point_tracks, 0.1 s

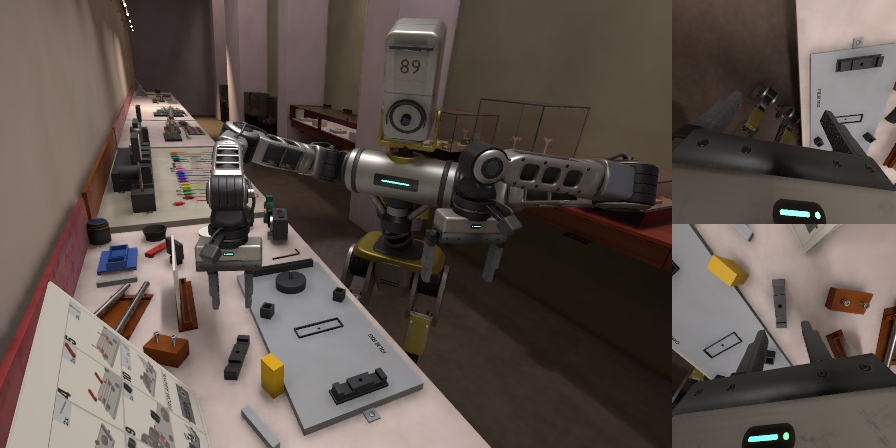R -195 144 674, -6 94 32, -98 0 -17, 47. L 224 93 663, -7 92 38, -99 -2 -13, 110. Base. Camera 1354, 7 -92 -38
0: (228.8, 240.6, 0.635)
1: (249.7, 299.1, 0.679)
2: (212.7, 300.5, 0.668)
10: (470.2, 212.7, 0.617)
11: (422.6, 273.1, 0.654)
12: (489.3, 273.3, 0.671)
base: (0.000, 0.000, 0.000)

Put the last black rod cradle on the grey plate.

0: (232.4, 266.0, 0.634)
1: (252.5, 322.7, 0.680)
2: (216.8, 320.7, 0.678)
10: (469.9, 212.7, 0.617)
11: (422.4, 273.1, 0.654)
12: (489.0, 273.3, 0.671)
